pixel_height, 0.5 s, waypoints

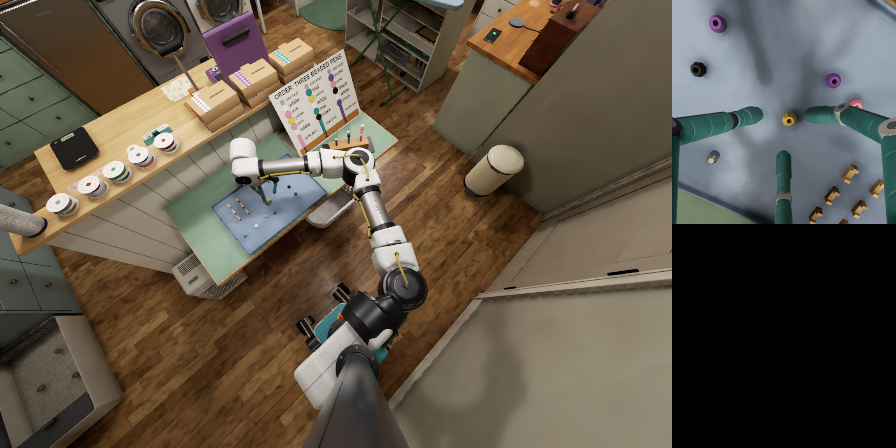R -295 901 475, 1 100 0, -74 1 -68, 46, tips 0 -29 200, 25 14 200, -26 14 200. Base. Camera 952, 0 93 36, 100 0 0

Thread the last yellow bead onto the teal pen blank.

R267196048500500501500i500500500m500500500 B500500500
